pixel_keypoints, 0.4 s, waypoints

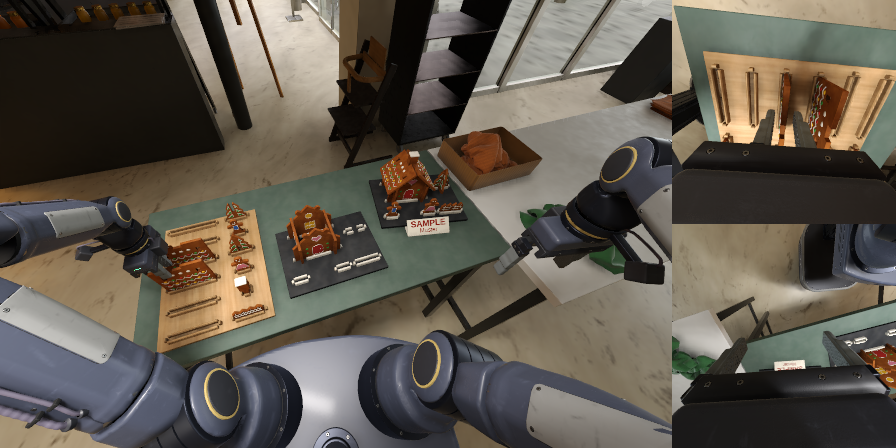R 362 74 464, 0 59 81, -99 10 -7, 110. L -449 119 665, 0 59 80, -32 -76 56, 26. Base. Camera 1537, 0 -59 -81

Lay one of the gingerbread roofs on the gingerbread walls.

R745501501726552500660564500 L304534513333564501333573523 B500500500
